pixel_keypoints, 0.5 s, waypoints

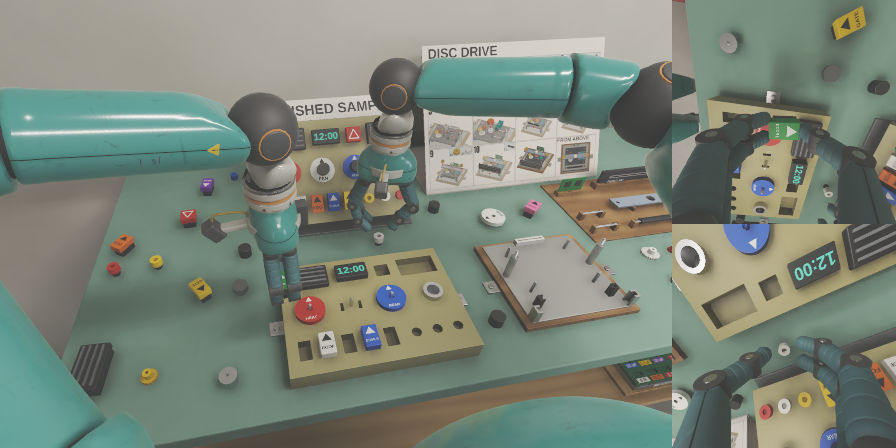R 76 -5 670, -2 75 66, -99 -12 11, 26, tips 0 -22 145, 12 21 147, -12 21 146. L -78 78 551, -2 74 67, -29 -65 70, 29, tips 0 24 145, 12 -23 147, -12 -22 147. Base. Camera 1319, 1 -74 -67

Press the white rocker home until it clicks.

R552412545559498543530495538t500499500i500500500m500500500 L464573420465646423468680436t500491497i500509498m500507498 B500500500
